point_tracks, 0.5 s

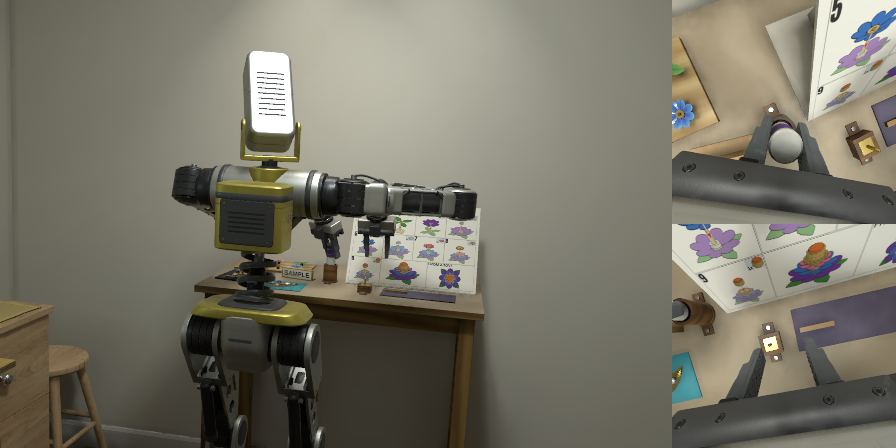R 127 91 2041, 3 91 42, 98 7 -20, 50. L -10 98 2175, 23 89 40, 68 14 -72, 30. Base. Camera 492, 5 -99 -14
0: (375.9, 217.1, 1.990)
1: (364.8, 251.5, 2.048)
2: (387.1, 253.1, 2.034)
10: (323.3, 220.3, 2.127)
11: (337.1, 253.9, 2.157)
12: (326.9, 251.3, 2.193)
base: (0.000, 0.000, 0.000)

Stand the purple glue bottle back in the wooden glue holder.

0: (375.9, 217.1, 1.990)
1: (364.8, 251.4, 2.048)
2: (387.1, 253.1, 2.034)
10: (323.2, 224.4, 2.129)
11: (340.2, 258.8, 2.148)
12: (323.8, 254.5, 2.206)
